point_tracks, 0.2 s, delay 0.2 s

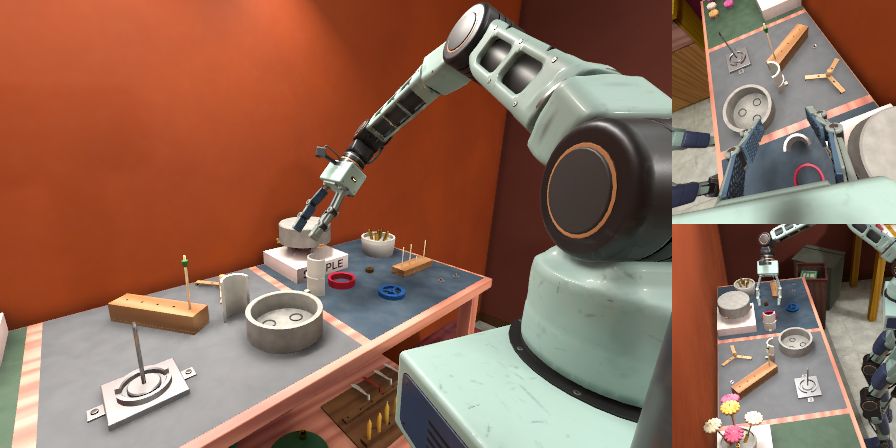R -67 9 782, -55 82 -14, -54 -22 81, 74. Base. Camera 389, 1 -97 -26
0: (334.5, 186.8, 0.798)
1: (316.7, 231.6, 0.744)
2: (298.5, 222.5, 0.820)
base: (0.000, 0.000, 0.000)

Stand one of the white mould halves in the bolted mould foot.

0: (344.4, 200.3, 0.839)
1: (329.9, 244.1, 0.782)
2: (309.8, 234.6, 0.856)
